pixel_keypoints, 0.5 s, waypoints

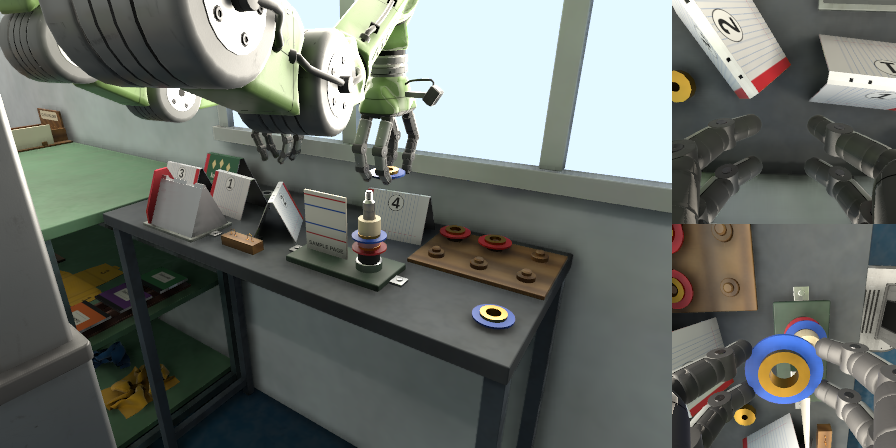R 84 -90 747, 4 92 39, -60 34 -73, 46, tips 19 -31 146, 18 31 146, -18 31 147, -18 -31 146. L -134 -161 1048, 3 93 38, -80 -20 56, 34, tips 19 25 147, 18 -25 146, -18 -25 147, -18 25 147. Base. Camera 384, -3 -92 -38

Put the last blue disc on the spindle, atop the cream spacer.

R532313490541420483523431496t500505499i500492498m500492498r500508498 L438316499434393498449397502t500500500i500500500m500501500r500500500 B500500500
